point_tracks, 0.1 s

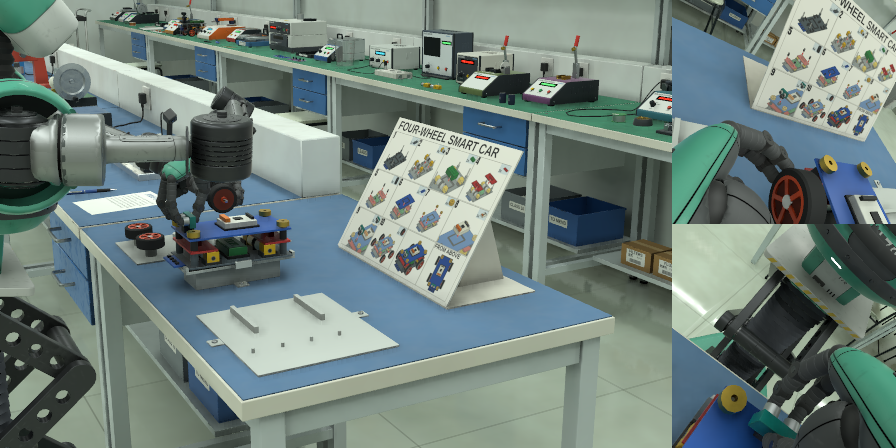R -276 -13 1743, -1 96 27, -87 13 -48, 15, tips 16 31 123, 25 62 124, 0 60 124, -10 43 56, -22 42 51. L -233 -56 1922, 36 56 -75, -89 -4 -46, 51, tips 15 -12 124, 24 -78 125, 6 -78 125, -10 -43 56, -22 -42 51. Base. Camera 583, -1 -96 -27
0: (182.8, 152.1, 1.710)
1: (194.1, 214.9, 1.751)
2: (176.4, 217.3, 1.734)
3: (0.016, 0.031, 0.123)
4: (0.025, 0.062, 0.124)
5: (0.000, 0.060, 0.124)
6: (-0.010, 0.043, 0.056)
7: (-0.022, 0.042, 0.051)
10: (205.0, 165.4, 2.012)
11: (203.5, 194.6, 1.906)
12: (236.6, 196.5, 1.938)
13: (0.015, -0.012, 0.124)
14: (0.024, -0.078, 0.125)
15: (0.006, -0.078, 0.125)
16: (-0.010, -0.043, 0.056)
17: (-0.022, -0.042, 0.051)
base: (0.000, 0.000, 0.000)

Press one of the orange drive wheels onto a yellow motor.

0: (183.0, 152.3, 1.710)
1: (190.6, 215.5, 1.748)
2: (180.2, 216.9, 1.738)
3: (0.020, 0.066, 0.107)
4: (0.021, 0.046, 0.118)
5: (0.005, 0.044, 0.116)
7: (-0.021, 0.041, 0.051)
10: (206.5, 168.5, 2.012)
11: (208.6, 198.1, 1.909)
12: (234.7, 199.5, 1.935)
13: (0.017, -0.035, 0.121)
14: (0.023, -0.067, 0.124)
15: (0.006, -0.068, 0.123)
16: (-0.011, -0.042, 0.056)
17: (-0.022, -0.042, 0.050)
